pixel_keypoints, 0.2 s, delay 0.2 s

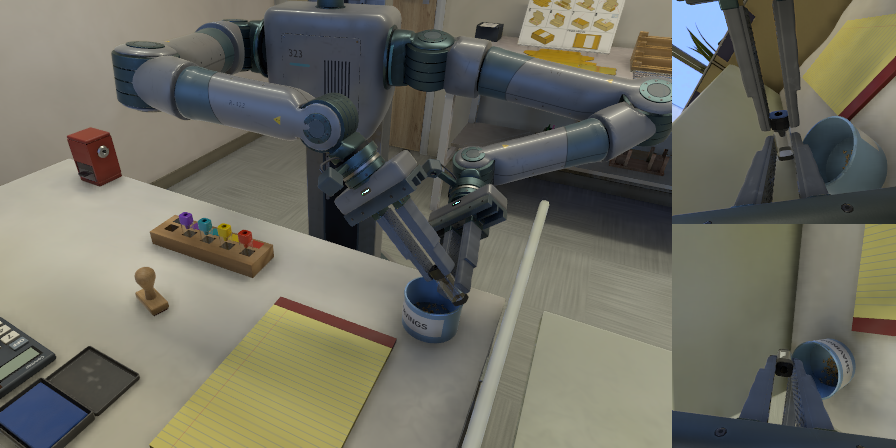R 145 63 651, 61 79 12, -60 36 71, 21. L 174 90 661, -30 73 -62, -61 36 71, 21. Base. Camera 531, 1 -84 -54

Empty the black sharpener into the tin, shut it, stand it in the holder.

R548463500602558512591564489 L626500501610591490620586513 B500500500
